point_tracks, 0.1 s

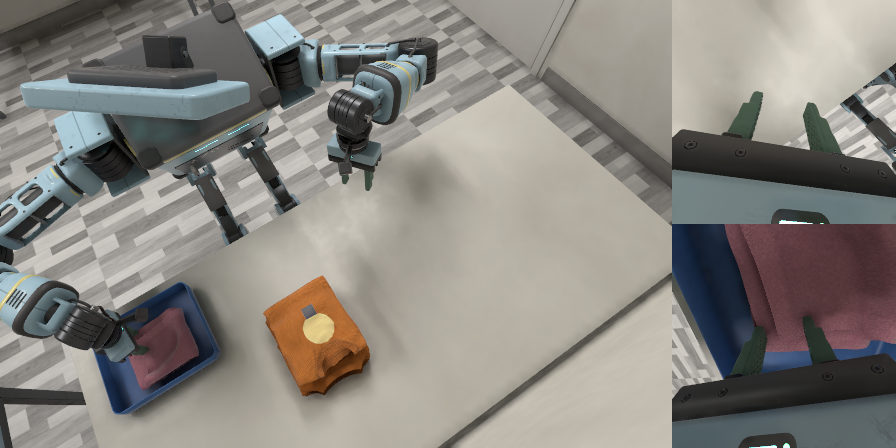R -492 293 971, 7 41 91, 65 67 -36, 44. L 50 -103 944, 10 58 81, -90 -30 33, 50. Base. Camera 999, -7 -43 -90
0: (107.7, 333.3, 0.862)
1: (130.7, 331.1, 0.982)
2: (142.9, 351.2, 0.959)
10: (352.7, 143.3, 0.847)
11: (342.7, 176.7, 0.955)
12: (369.4, 184.3, 0.932)
base: (0.000, 0.000, 0.000)

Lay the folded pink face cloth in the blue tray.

0: (107.9, 333.9, 0.861)
1: (131.3, 332.3, 0.981)
2: (142.6, 350.8, 0.960)
10: (352.7, 143.5, 0.847)
11: (342.7, 176.8, 0.955)
12: (369.4, 184.5, 0.932)
